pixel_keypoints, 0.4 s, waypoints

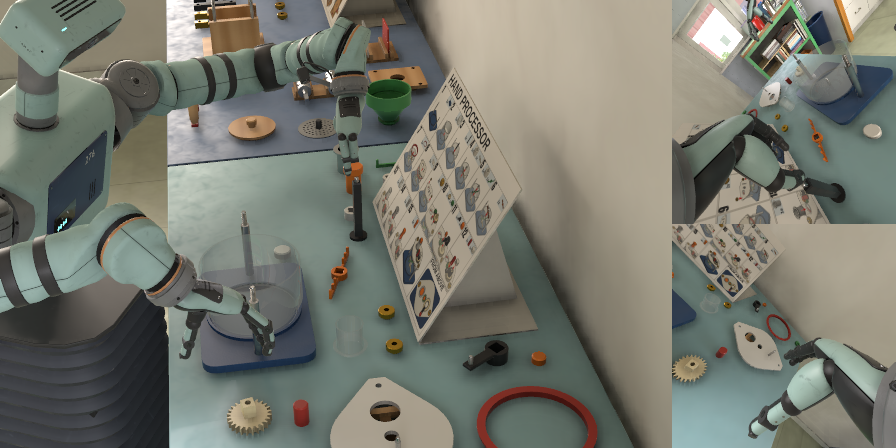R -136 152 1335, 4 84 55, 99 -10 8, 81, tips 13 -10 103, 18 89 104, 3 89 105. L 18 -103 1840, 3 84 54, -9 -54 84, 20, tips 13 -16 104, 13 -61 105, 6 -36 62. Base. Camera 1082, -4 -84 -55

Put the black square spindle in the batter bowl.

R380566499349690500430677499t500500500 L517307508518391509520410507t500501500i500497500m499500500 B500500500
